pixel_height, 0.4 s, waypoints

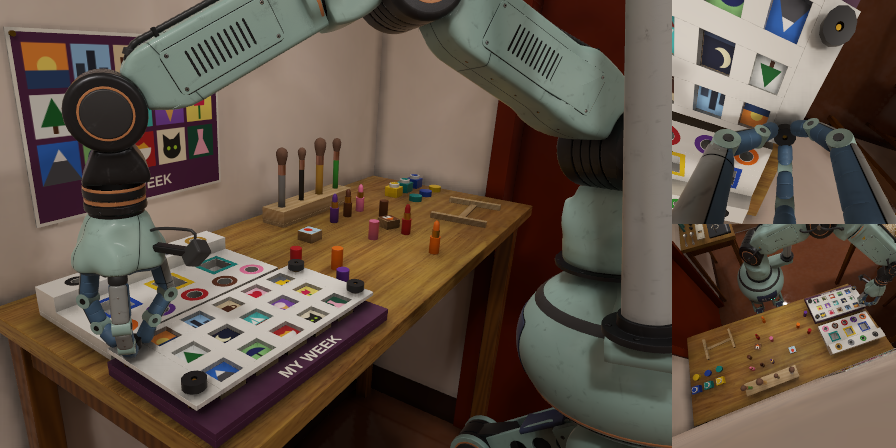R -220 315 496, -1 100 0, -70 -1 -71, 19, tips 0 -16 146, 16 8 146, -15 10 146. Base. Camera 370, 1 33 94, 100 -4 0

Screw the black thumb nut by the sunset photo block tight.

R127334056499561500485t500521488i472487481m523482483 B500500500
